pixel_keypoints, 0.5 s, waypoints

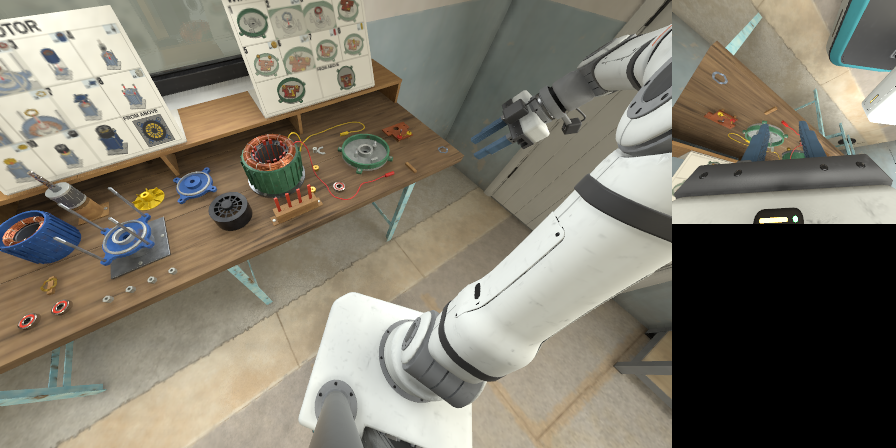R 360 -195 563, -50 33 80, -11 89 -43, 42. Camera 1316, 0 -54 -84

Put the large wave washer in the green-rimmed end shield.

R650300640617351629633371640
